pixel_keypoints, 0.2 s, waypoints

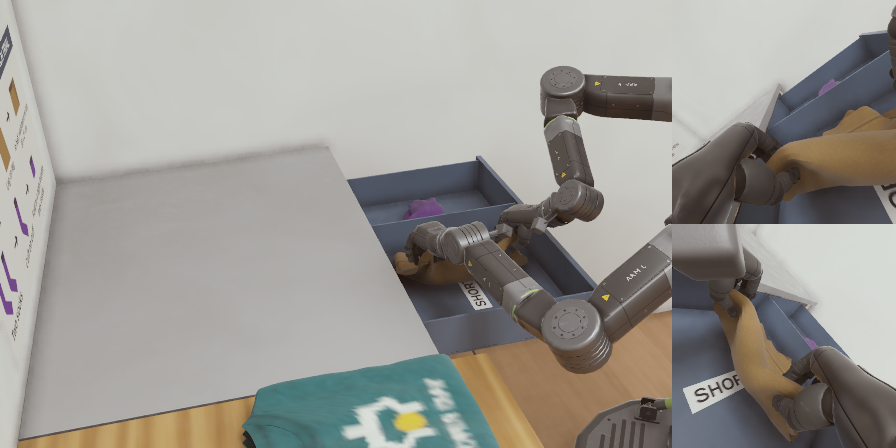R 374 56 1797, -11 77 63, -70 -51 50, 2, tips 18 45 122, 20 63 127, 5 61 126, -13 54 122, -28 54 109. L 201 76 1781, -11 62 77, 39 74 -54, 0, tips 26 -45 122, 21 -61 126, 5 -53 124, -13 -50 122, -28 -53 109. Base. Camera 1746, -5 -86 -50

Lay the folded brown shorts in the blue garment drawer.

R685482497675549497669543496t504537476i499468486m500486492r500498499l500500500 L604506497596565496591555497t496464476i498530486m500511494r500500500l500500500 B500500500
